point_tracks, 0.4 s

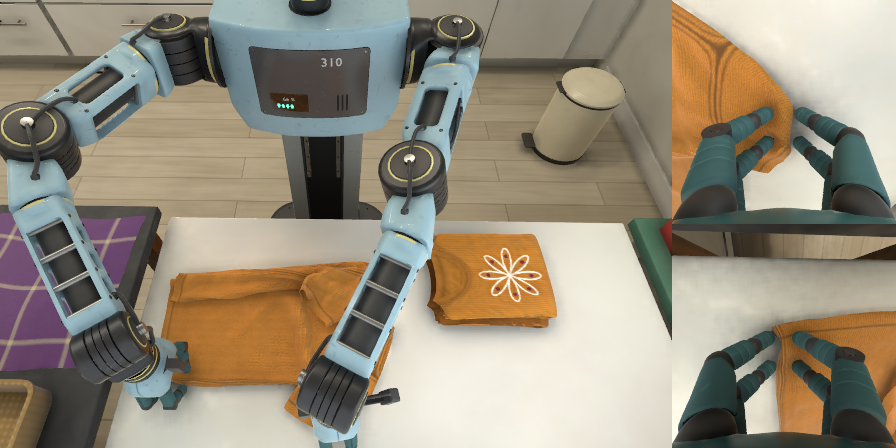R -277 261 707, 1 50 87, 0 -87 50, 17, tips 19 -17 130, 19 16 130, -19 17 130, -19 -17 130. L -3 309 672, 0 51 86, 15 85 -51, 21, tips 18 19 130, 19 -19 131, -19 -19 130, -19 18 130. Base. Camera 749, -1 -54 -84
0: (142.7, 362.5, 0.603)
1: (169.3, 389.2, 0.698)
2: (173.6, 366.0, 0.717)
3: (0.019, -0.017, 0.130)
4: (0.019, 0.016, 0.130)
5: (-0.019, 0.017, 0.130)
6: (-0.019, -0.017, 0.130)
10: (332.9, 404.6, 0.569)
11: (335.3, 429.3, 0.662)
12: (331.4, 401.5, 0.683)
13: (0.018, 0.019, 0.130)
14: (0.019, -0.019, 0.131)
15: (-0.019, -0.019, 0.130)
16: (-0.019, 0.018, 0.130)
base: (0.000, 0.000, 0.000)

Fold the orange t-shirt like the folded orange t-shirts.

0: (143.4, 360.6, 0.607)
1: (170.9, 381.8, 0.706)
2: (173.2, 369.4, 0.716)
3: (0.019, 0.006, 0.120)
4: (0.019, -0.015, 0.115)
5: (-0.019, -0.015, 0.114)
6: (-0.019, 0.014, 0.115)
10: (332.3, 401.6, 0.573)
11: (334.3, 423.4, 0.668)
12: (331.3, 401.8, 0.684)
13: (0.018, 0.015, 0.131)
14: (0.019, -0.014, 0.131)
15: (-0.019, -0.014, 0.131)
16: (-0.019, 0.013, 0.131)
